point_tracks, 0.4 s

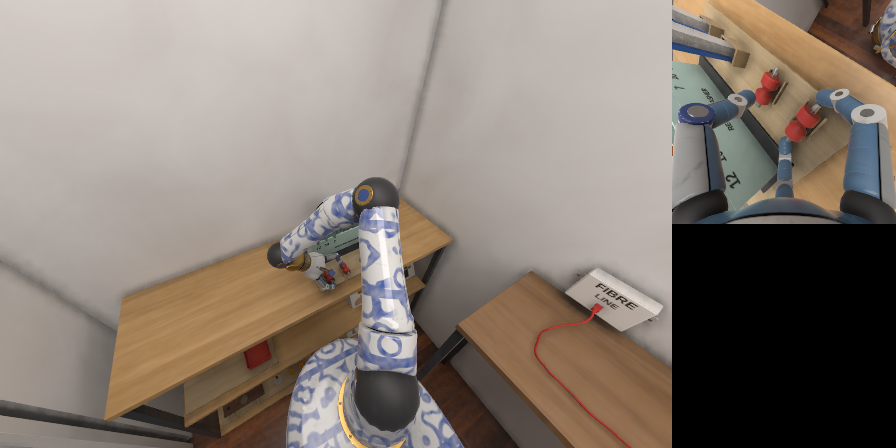R -14 173 824, 57 34 75, -66 73 18, 77, tips 0 -44 146, 41 26 147, -40 25 147. Base. Camera 1532, 0 -73 -68
0: (309.7, 263.5, 0.734)
1: (340.0, 260.9, 0.815)
2: (322.6, 279.2, 0.832)
3: (0.000, -0.044, 0.146)
4: (0.041, 0.026, 0.147)
5: (-0.040, 0.025, 0.147)
base: (0.000, 0.000, 0.000)

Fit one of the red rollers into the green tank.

0: (309.5, 261.9, 0.728)
1: (338.6, 260.9, 0.810)
2: (323.8, 276.4, 0.825)
4: (0.035, 0.024, 0.147)
5: (-0.035, 0.025, 0.146)
